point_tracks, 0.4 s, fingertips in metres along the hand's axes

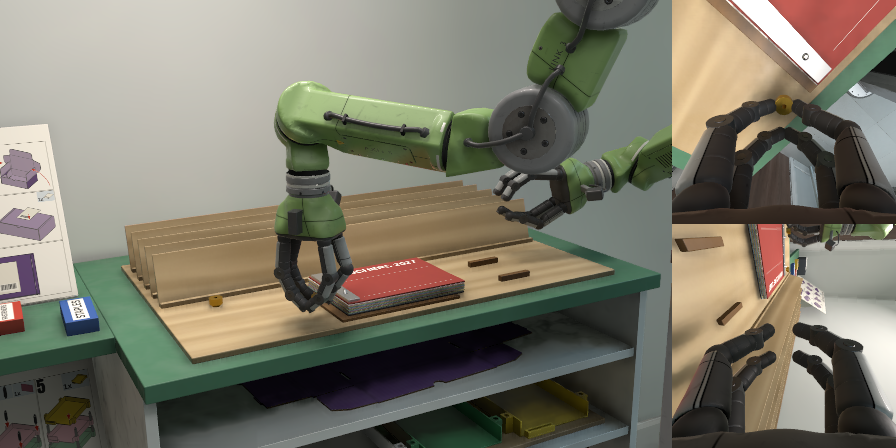R 293 -36 1384, -96 27 -10, -23 -92 -33, 19, tips 18 -17 147, 18 17 147, -18 17 147, -18 -18 147. L -33 102 1126, 3 97 26, 90 9 -42, 14, tips 19 14 146, 18 -16 146, -18 -4 146, -18 6 146. Base. Camera 1257, -3 -97 -25
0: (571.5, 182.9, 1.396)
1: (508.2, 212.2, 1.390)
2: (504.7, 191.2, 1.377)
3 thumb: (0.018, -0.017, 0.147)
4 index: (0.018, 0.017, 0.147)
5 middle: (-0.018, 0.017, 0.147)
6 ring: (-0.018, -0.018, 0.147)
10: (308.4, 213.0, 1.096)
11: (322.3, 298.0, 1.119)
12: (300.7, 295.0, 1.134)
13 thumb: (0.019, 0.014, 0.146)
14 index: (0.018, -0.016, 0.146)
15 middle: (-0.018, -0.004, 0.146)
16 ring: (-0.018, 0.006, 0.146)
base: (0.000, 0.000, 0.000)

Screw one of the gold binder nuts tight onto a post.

0: (571.6, 182.9, 1.396)
1: (508.3, 212.2, 1.390)
2: (504.7, 191.2, 1.377)
3 thumb: (0.018, -0.017, 0.146)
4 index: (0.018, 0.018, 0.147)
6 ring: (-0.018, -0.017, 0.147)
10: (308.1, 195.1, 1.098)
11: (317.5, 279.7, 1.125)
12: (304.7, 278.0, 1.133)
13 thumb: (0.019, 0.002, 0.141)
14 index: (0.018, 0.002, 0.138)
15 middle: (-0.018, 0.016, 0.135)
16 ring: (-0.018, -0.012, 0.137)
